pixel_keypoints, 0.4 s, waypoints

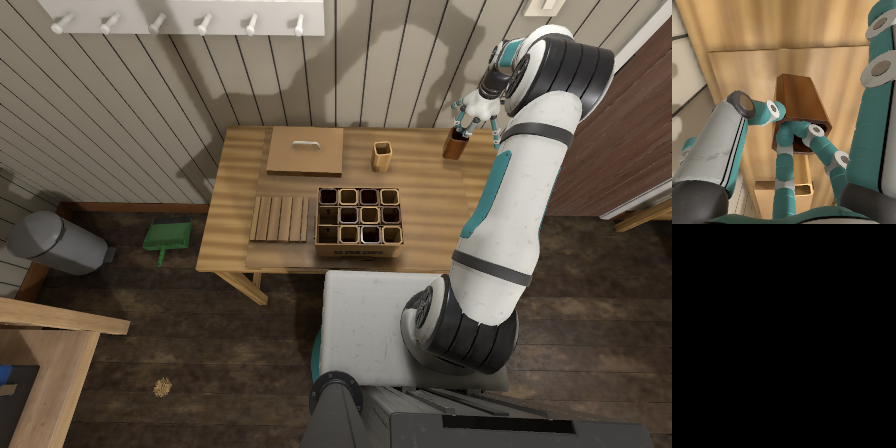R 425 -304 949, 0 41 91, -84 49 -22, 7, tips 0 -11 143, 99 -32 140, 6 10 143, -6 10 143, -99 -32 140. Base. Camera 903, 0 -42 -91

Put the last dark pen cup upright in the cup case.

R640302405624350415620354416t500508495i493502504m496493496r504493496l509502505 B500500500
